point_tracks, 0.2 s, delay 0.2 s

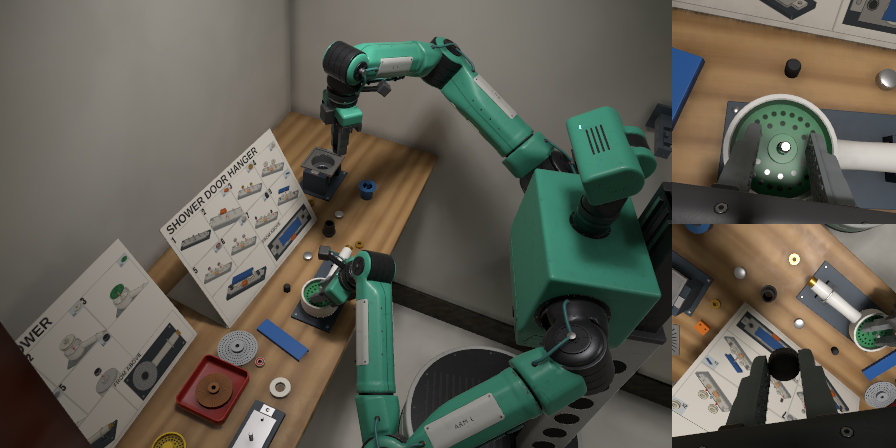R 7 -180 1218, -6 69 73, 40 68 -61, 25. L -38 161 1270, -56 32 76, 48 -62 62, 38. Camera 1100, 5 -69 -72
0: (341.5, 99.8, 1.131)
1: (334.0, 138.8, 1.232)
2: (341.9, 150.2, 1.204)
10: (348.3, 277.8, 1.178)
11: (325.2, 281.7, 1.288)
12: (313.2, 298.6, 1.252)

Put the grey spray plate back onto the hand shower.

0: (341.4, 99.8, 1.131)
1: (336.1, 141.8, 1.224)
2: (339.6, 147.0, 1.212)
10: (348.2, 272.3, 1.162)
11: (324.9, 276.6, 1.271)
12: (312.7, 293.6, 1.236)
